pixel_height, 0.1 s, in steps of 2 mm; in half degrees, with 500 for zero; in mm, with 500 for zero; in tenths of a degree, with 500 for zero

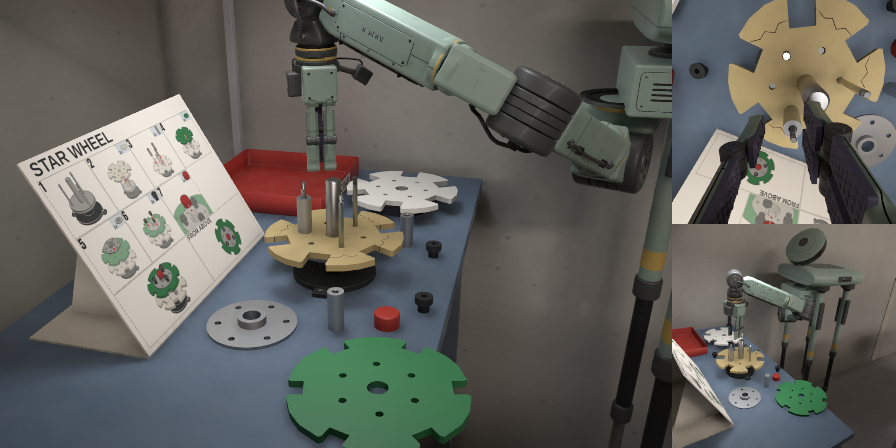R -30 321 1039, 1 100 1, 14 1 -99, 34. Base. Camera 1380, -1 39 92, 100 1 0

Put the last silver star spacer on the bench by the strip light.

R303167521499516502500
